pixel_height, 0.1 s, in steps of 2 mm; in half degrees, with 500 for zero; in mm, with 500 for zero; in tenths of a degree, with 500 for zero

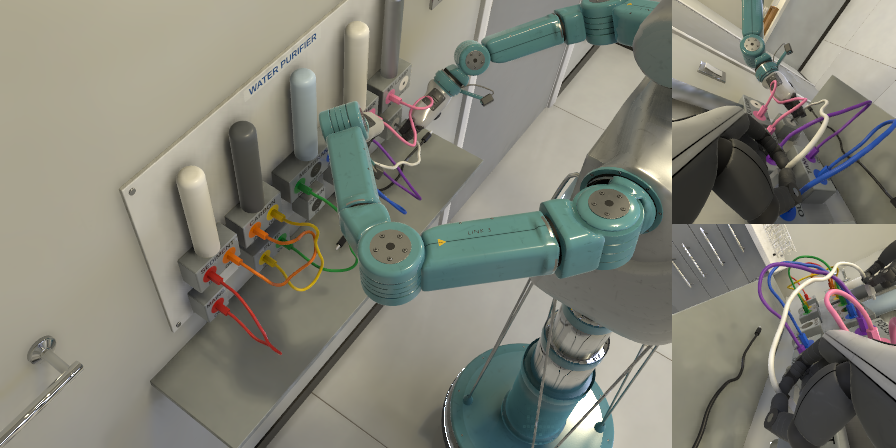R 159 1255 1137, -40 92 6, -60 -21 -78, 0, tips 18 35 106, 19 51 108, 7 45 63. L 41 1100 954, -22 97 14, -55 0 -84, 0, tips 18 -38 107, 19 -53 109, 6 -46 62. Base. Camera 2273, 0 81 58, 100 0 0

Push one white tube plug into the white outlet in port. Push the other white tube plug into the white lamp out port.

R404136509500500500500t501515492i503486491m500500500 L355153587500500500500t501493496i501507496m500500500
